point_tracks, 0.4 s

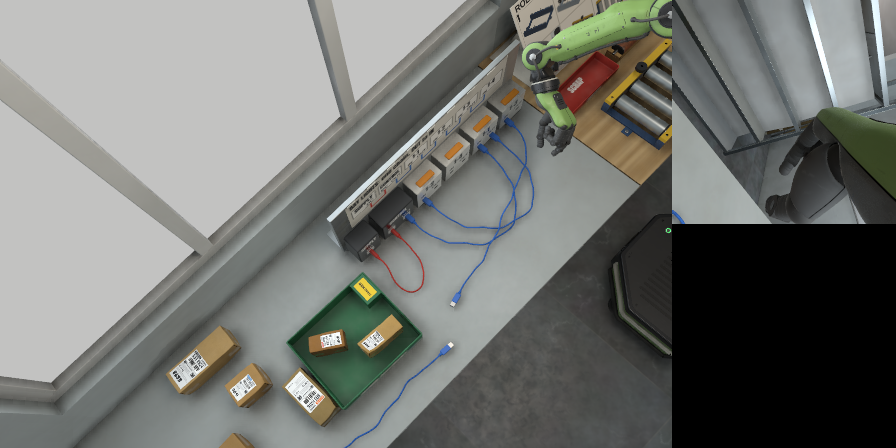R 526 -192 1455, -16 78 61, 62 56 -55, 14, tips 15 27 125, 15 68 126, 6 43 74, -10 40 66. Base. Camera 1621, -15 -33 -93
0: (566.5, 102.0, 1.382)
1: (541.7, 142.4, 1.464)
2: (553.0, 149.1, 1.445)
3: (0.015, 0.027, 0.125)
4: (0.015, 0.068, 0.126)
5: (0.006, 0.043, 0.074)
6: (-0.010, 0.040, 0.066)
base: (0.000, 0.000, 0.000)

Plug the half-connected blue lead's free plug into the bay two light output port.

0: (565.5, 103.4, 1.382)
1: (540.8, 143.7, 1.465)
2: (551.9, 150.3, 1.446)
base: (0.083, 0.001, 0.037)
